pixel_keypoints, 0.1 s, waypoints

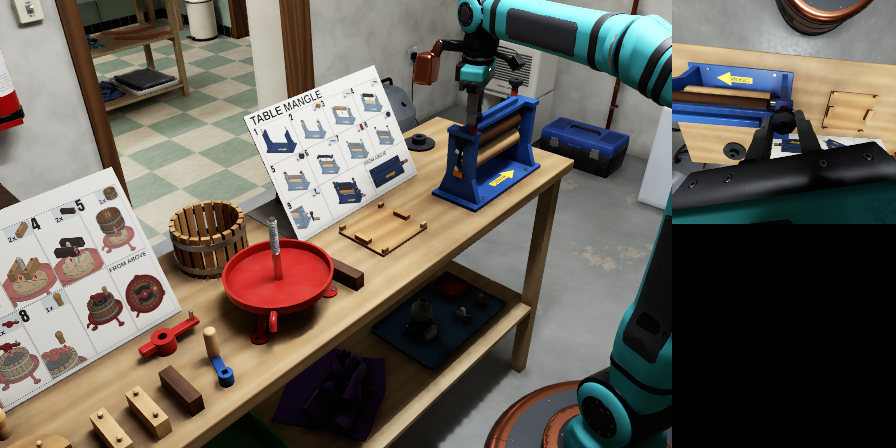R 305 -241 1318, 5 83 55, -45 51 -73, 31. Base. Camera 765, -4 -83 -55

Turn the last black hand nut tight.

R642257498641336485632337512 B500500500
